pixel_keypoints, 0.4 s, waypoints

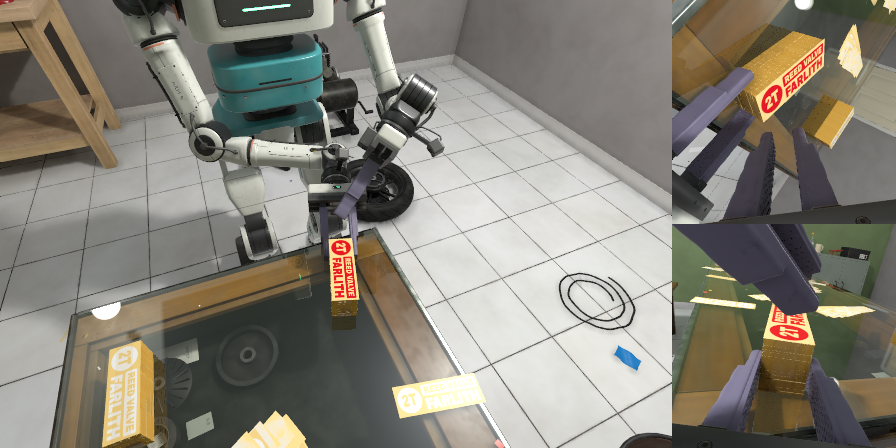R 9 59 694, 5 84 -54, -100 3 -3, 45. L 12 -24 648, -54 84 2, 4 5 -100, 20. Camera 572, 0 -68 -73

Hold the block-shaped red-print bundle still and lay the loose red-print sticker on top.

R500471500517541500489543500 L539400499505480499504479499
